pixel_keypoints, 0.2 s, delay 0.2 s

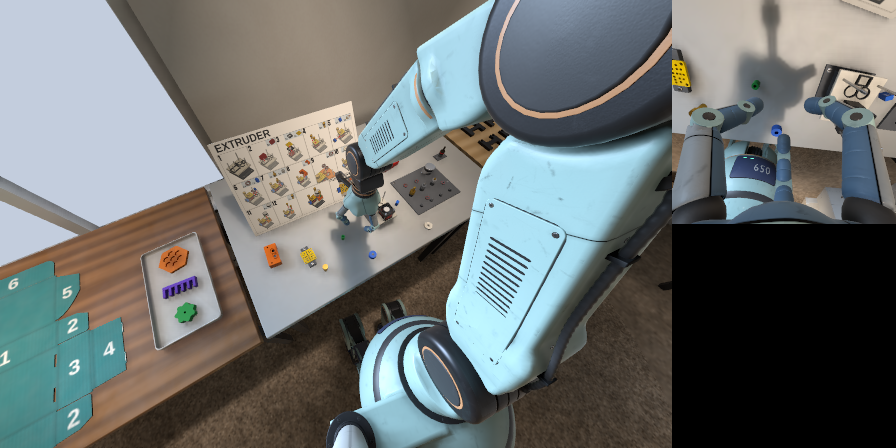R 68 -13 666, 1 47 88, 98 -16 8, 54, tips 0 -35 147, 30 17 146, -30 17 147. Base. Head -17 61. Camera 1450, 0 -48 -88

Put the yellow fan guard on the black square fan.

R484491481473530474499513492t500500500i501501501m500500500
